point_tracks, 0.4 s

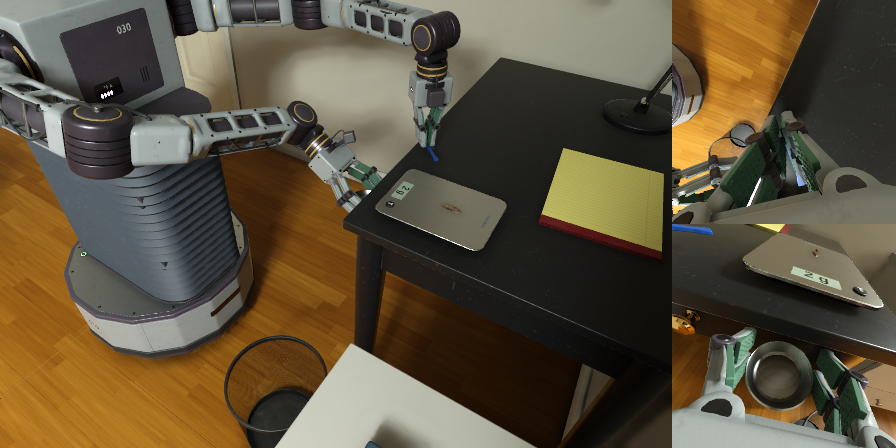R 73 -58 1001, 70 72 5, -54 57 -62, 77. L 209 -208 1042, 5 75 66, 99 -13 8, 7. Camera 1335, 1 -74 -67
0: (330.2, 158.4, 0.995)
1: (377.9, 185.8, 1.031)
2: (356.3, 208.9, 0.971)
10: (429.2, 85.3, 0.963)
11: (430.1, 133.4, 1.043)
12: (418.8, 134.8, 1.041)

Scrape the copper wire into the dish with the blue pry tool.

0: (330.0, 158.1, 0.995)
1: (376.8, 186.6, 1.027)
2: (357.3, 207.5, 0.973)
10: (429.3, 83.0, 0.919)
11: (440.6, 133.0, 0.991)
12: (427.8, 135.1, 0.996)
